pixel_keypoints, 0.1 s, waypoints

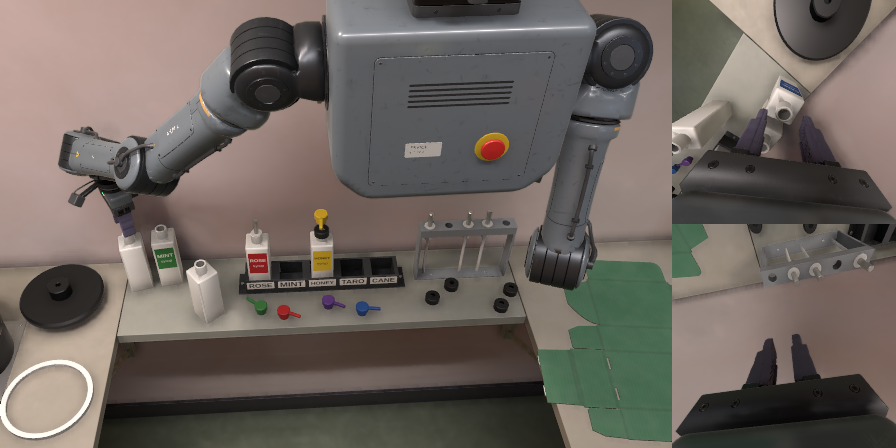R 412 -139 1533, -5 32 95, -100 5 -7, 24. L -499 0 1598, -1 72 70, -55 -58 59, 46. Base. Camera 1336, 1 -71 -70

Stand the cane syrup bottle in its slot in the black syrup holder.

R694373501687408501669409501 L279444503285489503296514503 B500500500
